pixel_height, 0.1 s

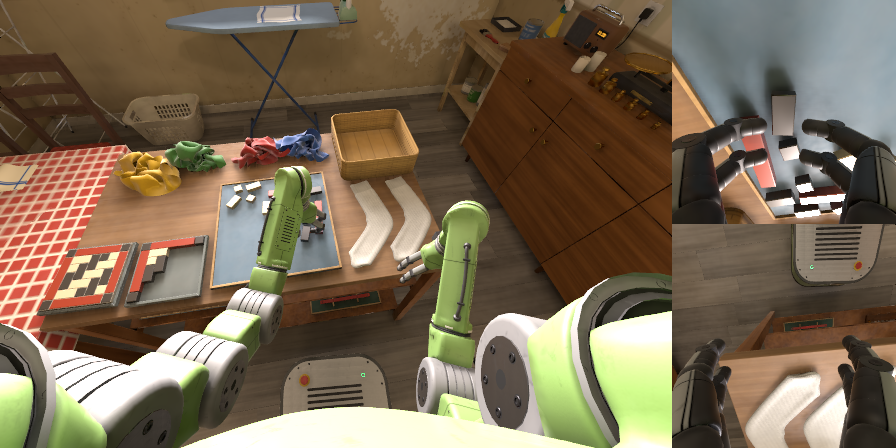R 259 671 277, 0 100 0, -100 0 -8, 126, tips 18 -74 147, 18 74 147, -18 74 147, -18 -74 147. L -101 706 453, 2 99 14, -99 0 10, 33, tips 18 25 130, 18 -25 130, -18 -25 130, -18 25 131. Base. Camera 741, 0 84 55, 100 0 0

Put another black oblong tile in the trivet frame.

R427271071500500500500 L305227025499500500496t500498499i500503499m500503500r500498500 B500500500
